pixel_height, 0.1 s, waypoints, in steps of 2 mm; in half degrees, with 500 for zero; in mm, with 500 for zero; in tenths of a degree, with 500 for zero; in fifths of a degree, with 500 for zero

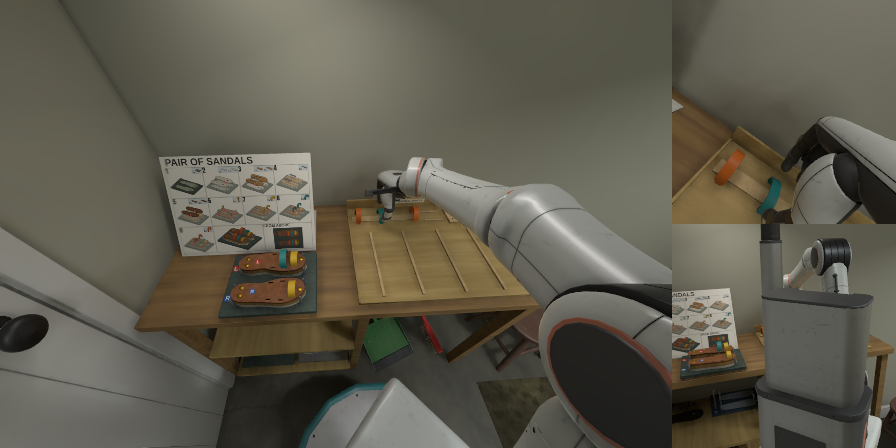R 160 521 576, -1 99 13, -6 -13 99, 39, tips 22 25 176, 22 108 178, 9 62 105, -14 57 93, -30 55 85. Base. Head 43 46. Camera 1386, 0 72 69, 100 0 0

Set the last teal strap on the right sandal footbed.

R381209428499500499499t500500500m500500500r500500500l501500500 B500500500 E498500
